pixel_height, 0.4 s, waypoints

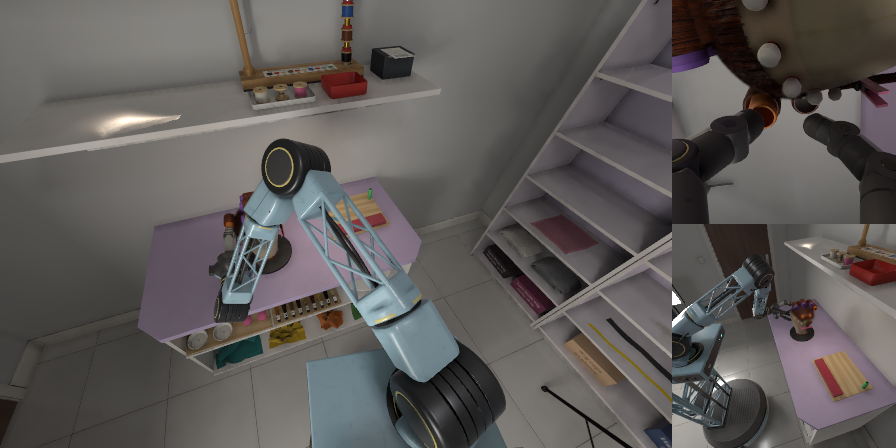R -383 715 575, -28 2 96, -19 98 -7, 33, tips 0 -29 176, 30 124 157, 0 27 178, -30 123 159. Base. Camera 938, 0 74 67, 100 0 0

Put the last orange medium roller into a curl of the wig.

R229235222500500500499t500500500i500500500m500500500r500503497 B500500500
